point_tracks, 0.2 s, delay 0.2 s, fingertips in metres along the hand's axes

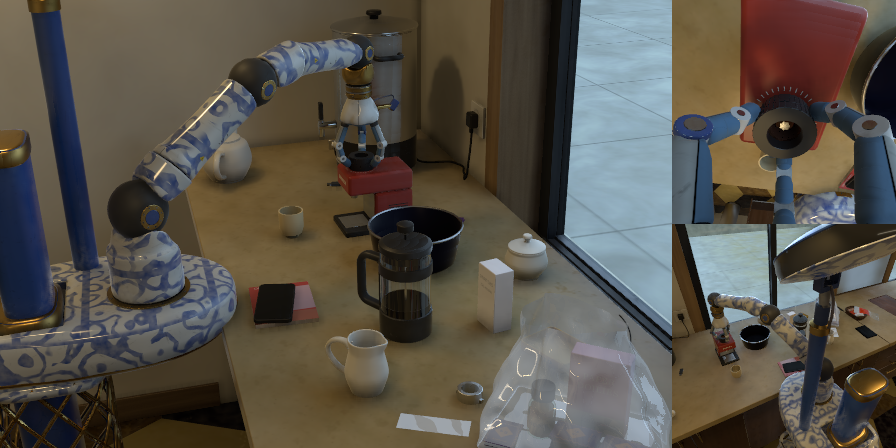R 59 -154 2107, 5 91 40, -8 40 -91, 53, tips 0 -34 146, 30 18 146, -30 17 146. Base. Camera 877, -4 -92 -40
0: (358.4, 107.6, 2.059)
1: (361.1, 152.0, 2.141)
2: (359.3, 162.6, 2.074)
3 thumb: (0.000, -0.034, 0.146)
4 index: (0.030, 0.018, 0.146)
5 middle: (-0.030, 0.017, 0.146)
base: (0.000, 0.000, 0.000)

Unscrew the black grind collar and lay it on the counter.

0: (358.7, 108.7, 2.060)
1: (360.1, 154.2, 2.134)
2: (360.9, 162.5, 2.082)
3 thumb: (0.000, -0.009, 0.136)
4 index: (0.000, 0.000, 0.131)
5 middle: (0.001, 0.000, 0.131)
